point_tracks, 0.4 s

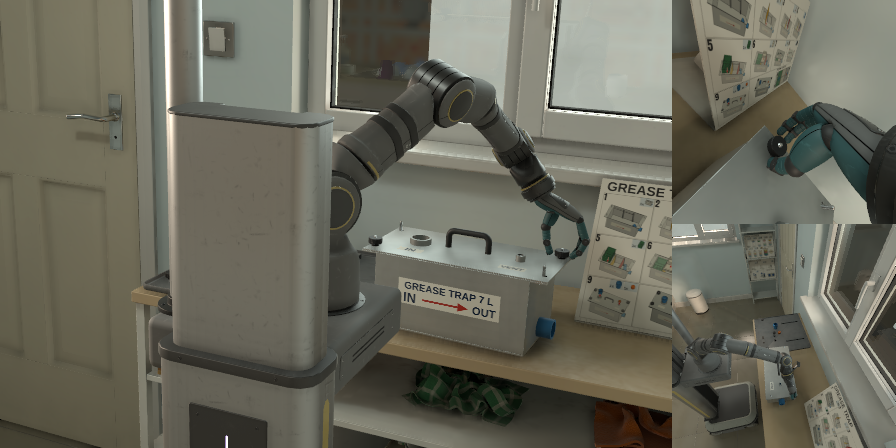R 426 50 1754, -3 96 28, 93 13 -33, 32, tips 9 17 104, 18 63 105, 3 61 105. Base. Camera 692, 3 -96 -28
0: (567.6, 187.5, 1.720)
1: (547.3, 247.6, 1.762)
2: (575.2, 251.3, 1.745)
3: (0.009, 0.017, 0.104)
4: (0.018, 0.063, 0.105)
5: (0.003, 0.061, 0.105)
base: (0.000, 0.000, 0.000)

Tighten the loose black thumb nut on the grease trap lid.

0: (568.0, 187.7, 1.720)
1: (548.9, 250.0, 1.748)
2: (573.5, 249.4, 1.758)
3: (0.013, 0.021, 0.104)
4: (0.017, 0.062, 0.105)
5: (0.003, 0.060, 0.105)
